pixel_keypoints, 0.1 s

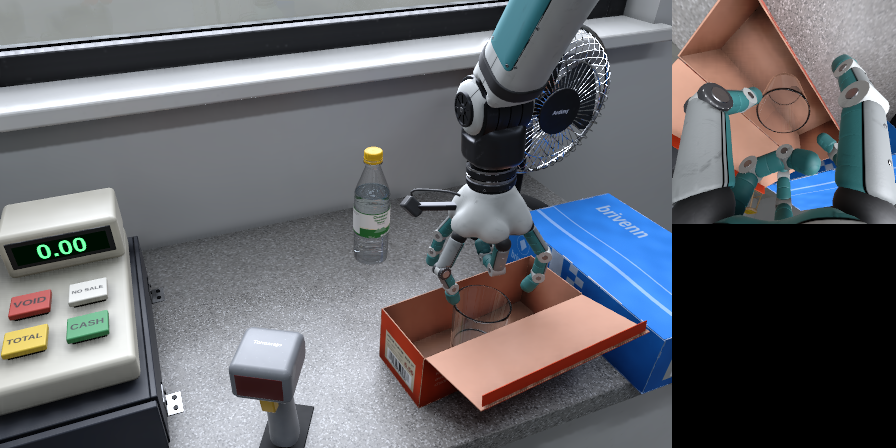R 205 78 751, 10 85 51, 89 -30 33, 90, tips 0 -53 147, 85 -28 147, 32 43 147, -32 42 147, 20 7 93. Camera 612, -1 -84 -55

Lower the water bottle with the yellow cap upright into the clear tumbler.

R650464498616598500677559498t500502500i498500500m499498500r502499500l486495520
